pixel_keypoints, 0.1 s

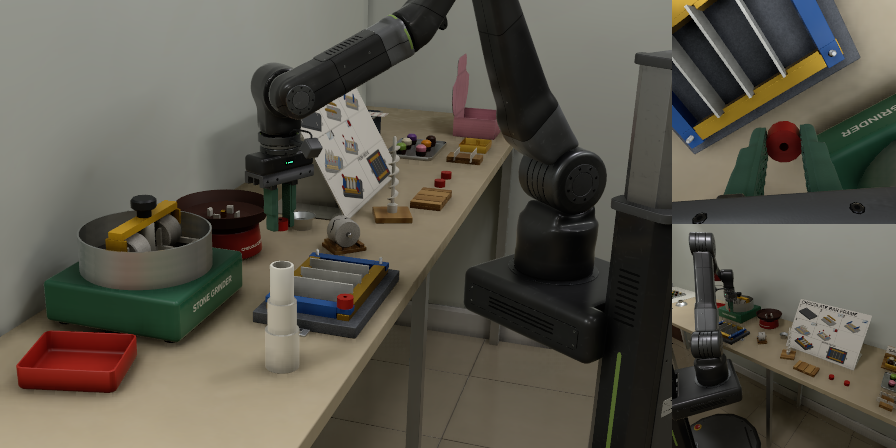R -93 -5 1545, -1 95 33, -71 22 -66, 24. Base. Camera 639, 1 -95 -32

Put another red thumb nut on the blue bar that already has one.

R441415476445518472437523480
